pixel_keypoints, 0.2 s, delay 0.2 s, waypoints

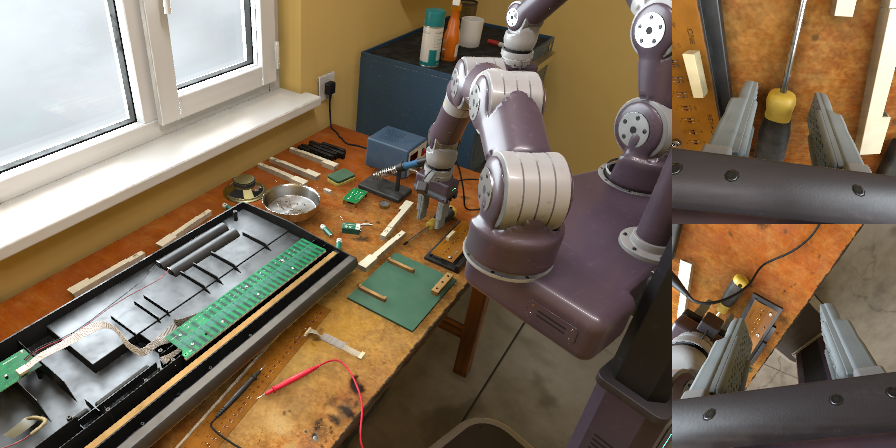R 401 -265 1306, -3 82 57, 100 -2 10, 60. L 237 -14 1366, -4 82 57, -72 -42 56, 44. Base. Camera 1553, 4 -82 -57

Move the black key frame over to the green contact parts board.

R676260499649334500681333499 L609414464585467473619491458 B500500500
